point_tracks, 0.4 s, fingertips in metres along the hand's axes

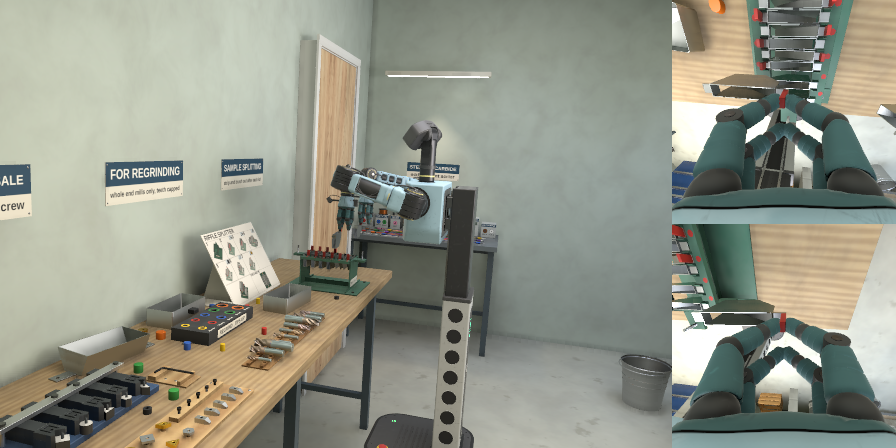R 137 -14 2667, -8 100 3, 26 0 96, 0, tips 19 -9 130, 19 7 130, -19 4 131, -19 -5 130. L 37 13 2447, -8 100 2, 27 0 96, 0, tips 18 7 130, 19 -9 131, -19 -4 130, -19 5 130. Base. Camera 623, 5 -99 -14
0: (366.0, 194.8, 2.664)
1: (363.4, 220.0, 2.657)
2: (364.3, 220.0, 2.677)
3 thumb: (0.019, -0.009, 0.130)
4 index: (0.019, 0.007, 0.130)
5 middle: (-0.019, 0.004, 0.131)
6 ring: (-0.019, -0.005, 0.130)
10: (345.9, 198.4, 2.444)
11: (344.2, 225.9, 2.456)
12: (343.0, 226.0, 2.437)
13 thumb: (0.018, 0.007, 0.130)
14 index: (0.019, -0.009, 0.131)
15 middle: (-0.019, -0.004, 0.130)
16 ring: (-0.019, 0.005, 0.130)
base: (0.000, 0.000, 0.000)

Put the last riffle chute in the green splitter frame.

0: (366.0, 194.7, 2.664)
1: (363.4, 219.9, 2.657)
2: (364.3, 220.0, 2.676)
3 thumb: (0.019, 0.015, 0.117)
4 index: (0.019, -0.028, 0.105)
5 middle: (-0.019, -0.030, 0.103)
6 ring: (-0.019, 0.027, 0.104)
10: (345.9, 198.4, 2.444)
11: (344.2, 225.9, 2.456)
12: (343.0, 225.9, 2.437)
13 thumb: (0.018, -0.015, 0.119)
14 index: (0.018, 0.030, 0.100)
15 middle: (-0.019, 0.028, 0.105)
16 ring: (-0.019, -0.027, 0.106)
base: (-0.001, -0.033, 0.000)
